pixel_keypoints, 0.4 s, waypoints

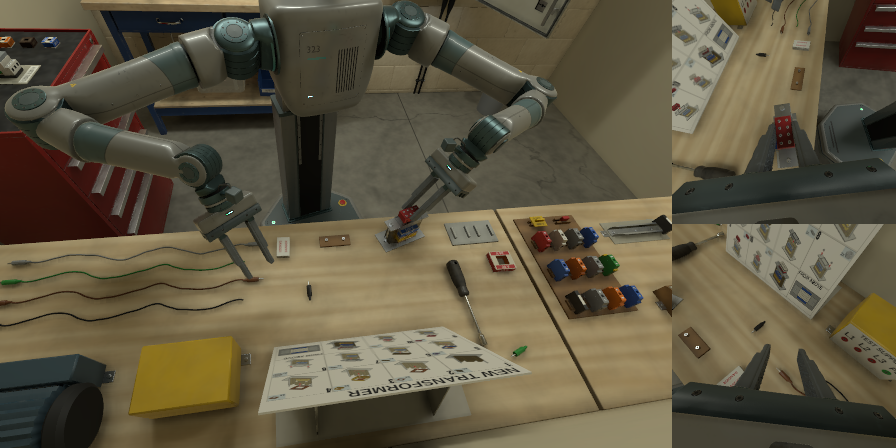R -183 97 729, 34 82 45, -72 54 -43, 50. L 205 -35 842, -57 66 50, -44 -75 50, 29. Base. Camera 775, 6 -57 -82

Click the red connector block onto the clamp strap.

R397497500 L603435508568476504576490511 B500500500
